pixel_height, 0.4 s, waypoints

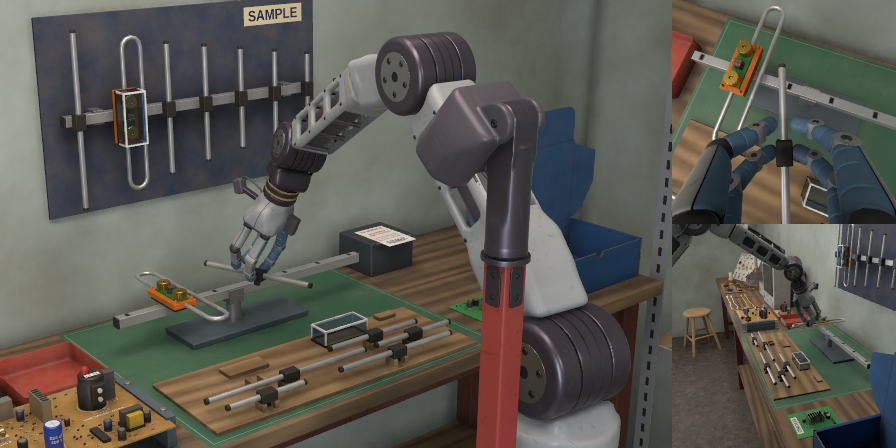R -153 654 1778, -37 91 21, 51 0 86, 13, tips 18 -14 146, 18 15 146, -18 16 147, -18 -16 147. Base. Camera 806, 0 31 95, 100 0 0

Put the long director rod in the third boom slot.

R250258143501539500501t500500500i500500500m500492498r500508498 B500500500
